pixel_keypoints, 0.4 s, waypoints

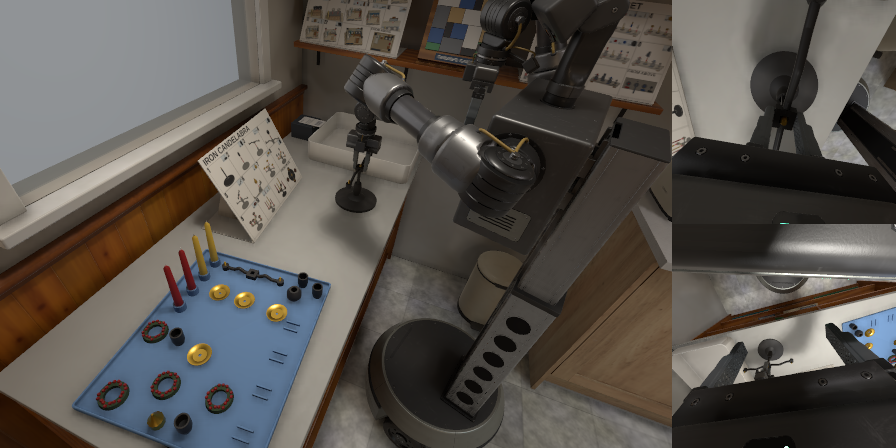R 328 -264 827, -8 76 64, -38 57 -73, 110. L 87 -206 1214, -8 76 64, 93 28 -22, 28. Base. Camera 766, 8 -76 -64

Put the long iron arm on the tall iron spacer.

R651258500 L527371507528419508518415506 B500500500
